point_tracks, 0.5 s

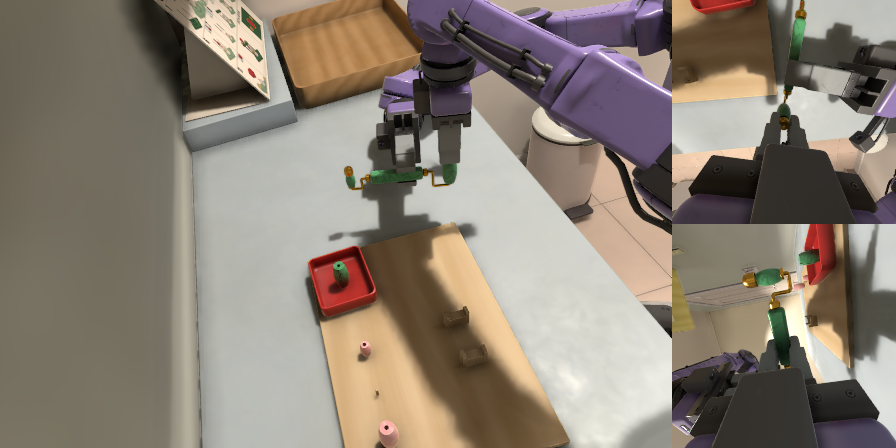R 109 -80 747, -6 74 -67, 17 67 72, 19. L 165 -108 707, 17 68 72, 8 -73 67, 14. Base. Camera 604, -18 -68 -71
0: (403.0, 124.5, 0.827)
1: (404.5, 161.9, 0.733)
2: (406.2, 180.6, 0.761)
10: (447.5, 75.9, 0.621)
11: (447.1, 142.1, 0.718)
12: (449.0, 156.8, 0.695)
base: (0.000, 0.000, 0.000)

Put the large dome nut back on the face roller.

0: (403.0, 124.3, 0.827)
1: (404.8, 166.2, 0.739)
2: (405.8, 175.9, 0.753)
10: (447.3, 76.2, 0.621)
11: (438.7, 141.1, 0.723)
12: (457.6, 158.2, 0.690)
